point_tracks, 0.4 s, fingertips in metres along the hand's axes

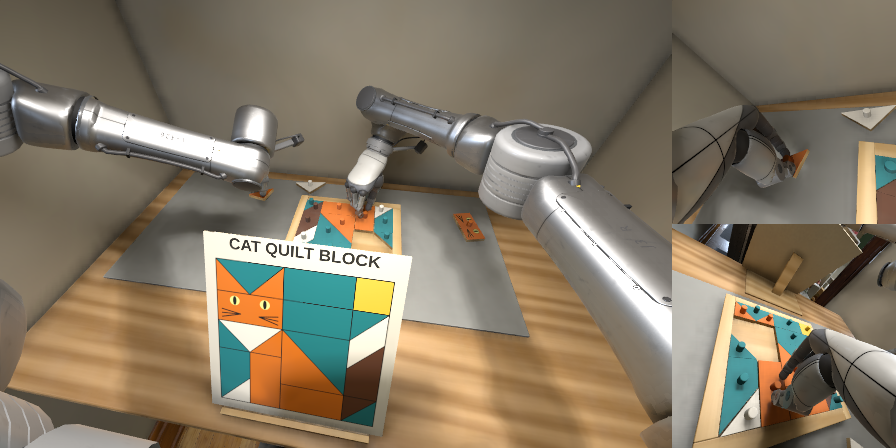R 74 -36 715, 1 70 72, -65 55 -53, 10, tips 15 32 134, 17 67 135, 7 48 69, -11 46 62. L -195 -91 711, 0 70 71, 57 59 -57, 1, tips 17 -38 134, 17 -62 135, 7 -48 68, -11 -45 61. Base. Camera 543, 0 -70 -71
0: (367.2, 170.4, 0.629)
1: (366.9, 206.0, 0.723)
2: (360.1, 212.0, 0.707)
3 thumb: (0.015, 0.032, 0.134)
4 index: (0.017, 0.067, 0.135)
5 middle: (0.007, 0.048, 0.069)
6 ring: (-0.011, 0.046, 0.062)
10: (249.1, 145.6, 0.625)
11: (261.1, 189.6, 0.705)
12: (257.7, 185.5, 0.717)
13 thumb: (0.017, -0.038, 0.134)
14 index: (0.017, -0.062, 0.135)
15 middle: (0.007, -0.048, 0.068)
16 ring: (-0.011, -0.045, 0.061)
base: (0.000, 0.000, 0.000)

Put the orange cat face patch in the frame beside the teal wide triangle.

0: (398.5, 163.6, 0.611)
1: (393.8, 201.3, 0.705)
2: (387.0, 207.3, 0.689)
3 thumb: (0.015, 0.031, 0.134)
4 index: (0.016, 0.070, 0.136)
5 middle: (0.007, 0.047, 0.076)
6 ring: (-0.011, 0.044, 0.071)
10: (266.7, 112.8, 0.549)
11: (274.9, 166.8, 0.627)
12: (276.7, 161.9, 0.641)
13 thumb: (0.017, -0.046, 0.131)
14 index: (0.018, -0.055, 0.133)
